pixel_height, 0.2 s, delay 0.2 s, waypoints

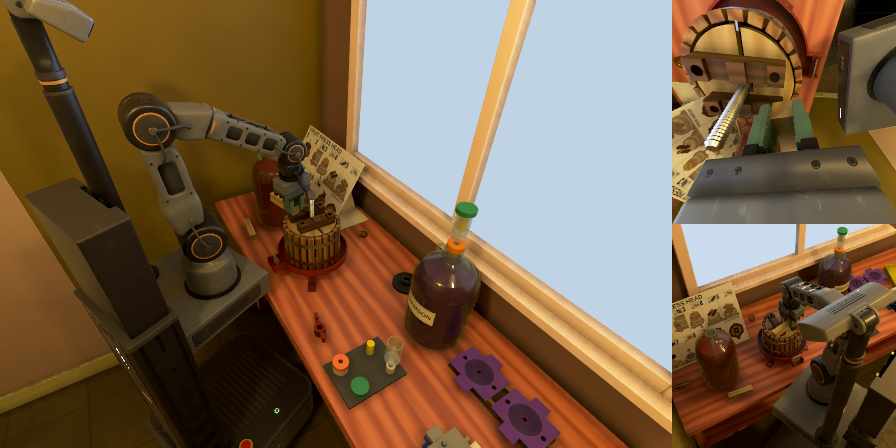R -117 602 863, -1 100 1, -69 0 -72, 23. Base. Camera 874, 1 61 79, 100 -2 0

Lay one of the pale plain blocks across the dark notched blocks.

R310213256499530499477 B500500500
